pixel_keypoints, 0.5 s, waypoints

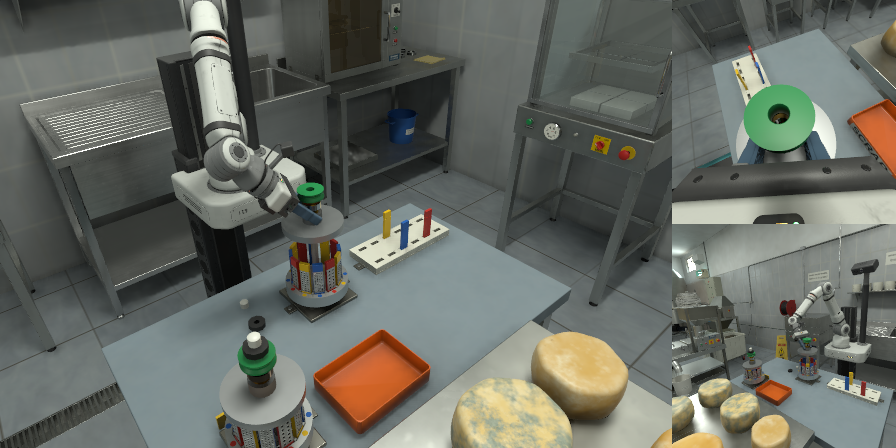R -53 -24 1036, 70 45 56, 32 51 -80, 43. Base. Camera 777, -4 -84 -54

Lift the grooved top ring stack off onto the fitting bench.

R427395459468432458475449464 B500500500
